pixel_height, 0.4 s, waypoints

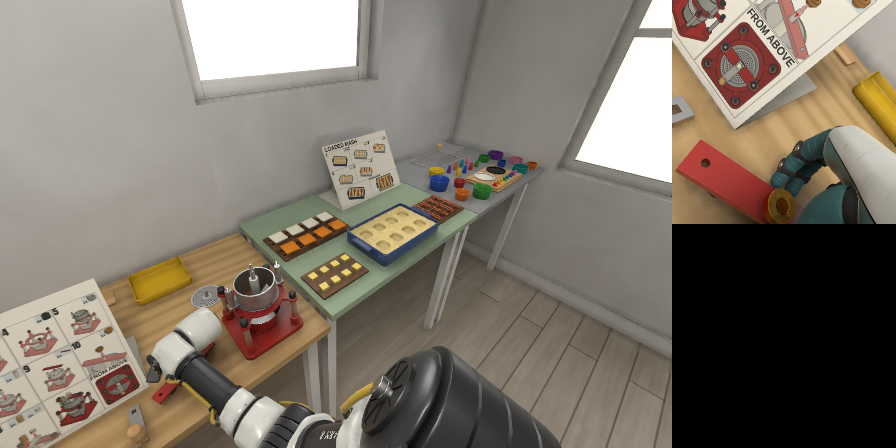R -386 718 412, 0 100 0, -90 0 43, 32, tips 15 23 124, 23 70 126, 6 70 125, -10 42 56, -22 42 51. Base. Camera 747, 0 56 83, 100 0 0

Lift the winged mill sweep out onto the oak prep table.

R178344112500502500479t501510498i500493499m500494499r500499508l501498507 B500500500
